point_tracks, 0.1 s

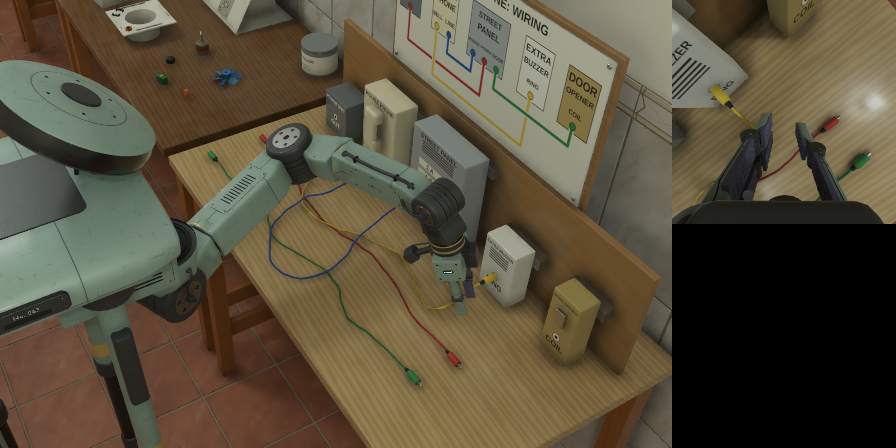R 238 141 1538, 27 71 65, -21 70 -68, 30. Base. Camera 1236, 1 -73 -68
0: (450.0, 253.8, 1.460)
1: (462.3, 287.5, 1.555)
2: (459.7, 307.6, 1.521)
base: (0.000, 0.000, 0.000)

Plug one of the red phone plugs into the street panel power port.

0: (445.3, 260.4, 1.452)
1: (461.0, 296.9, 1.541)
2: (451.7, 316.0, 1.510)
